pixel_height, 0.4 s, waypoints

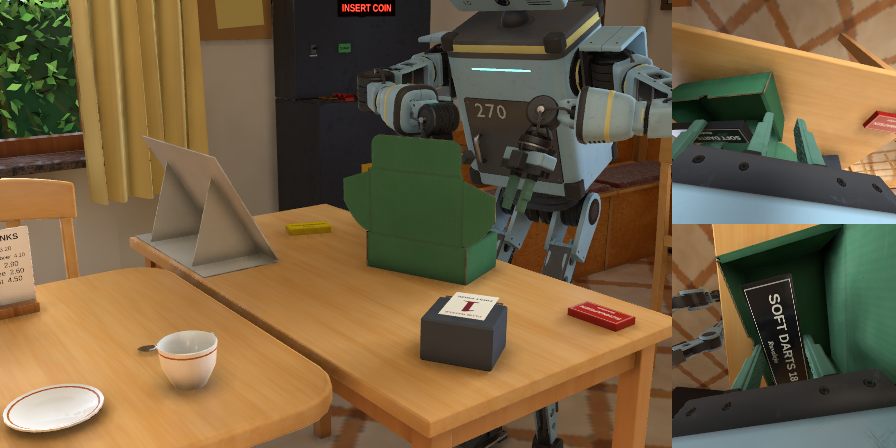R 224 413 1653, 1 100 1, -58 1 -82, 51. L 385 390 1601, -31 93 -18, 54 1 -84, 30. Base. Camera 541, 0 26 97, 100 1 0

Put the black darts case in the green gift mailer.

R433211126499500500498 L513204152500500500500 B500500500
